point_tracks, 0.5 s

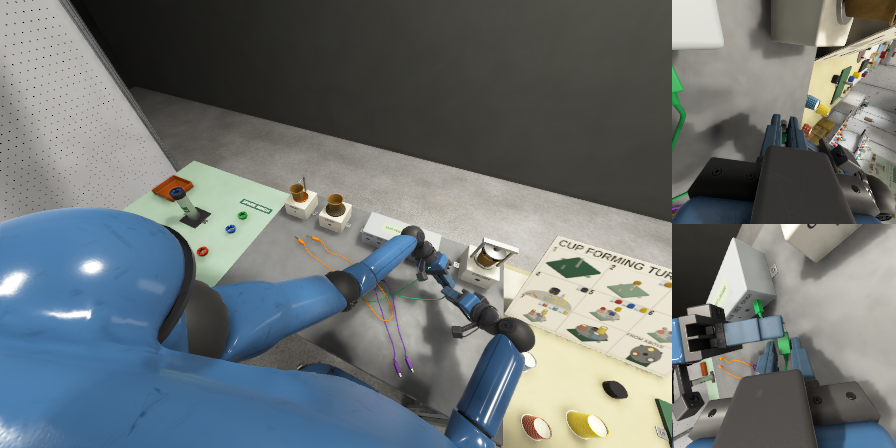R 377 234 748, -21 -12 97, 63 74 23, 23. L 387 208 772, 63 74 22, 52 -19 -83, 12. Base. Camera 815, 0 -63 -78
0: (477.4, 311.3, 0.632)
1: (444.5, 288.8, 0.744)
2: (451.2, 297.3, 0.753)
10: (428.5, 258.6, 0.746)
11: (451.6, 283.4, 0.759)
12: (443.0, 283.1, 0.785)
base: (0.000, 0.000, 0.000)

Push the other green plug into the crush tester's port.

0: (474.7, 309.8, 0.641)
1: (444.4, 290.1, 0.756)
2: (447.5, 294.0, 0.760)
10: (428.5, 258.7, 0.746)
11: (450.0, 283.4, 0.764)
12: (444.6, 283.2, 0.780)
